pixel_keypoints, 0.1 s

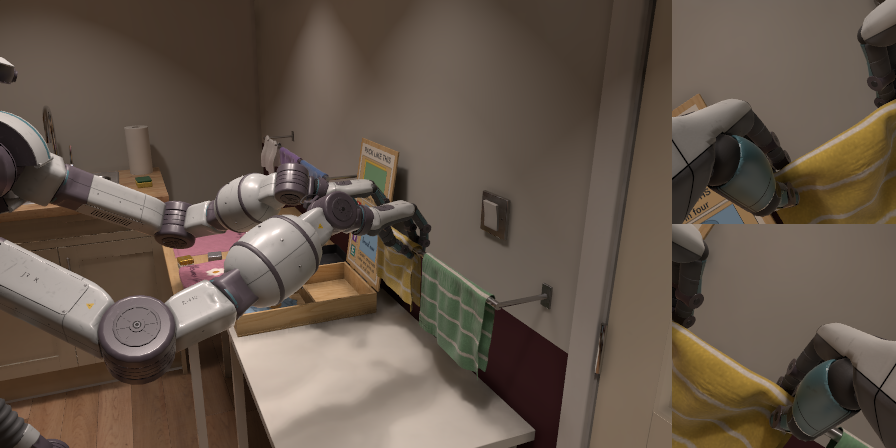R 178 52 1307, 50 69 52, 74 -65 15, 5, tips 22 42 155, 31 70 157, 5 65 155. L 113 -3 1463, 57 73 38, -78 62 -2, 10, tips 22 -40 155, 30 -71 156, 5 -69 157. Base. Camera 1543, -1 -95 -31

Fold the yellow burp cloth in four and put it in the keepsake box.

R547470494569529495575520494t501515495i498484495m500496497 L513438494536493494542487494t501483495i499512496m501507497 B500500500
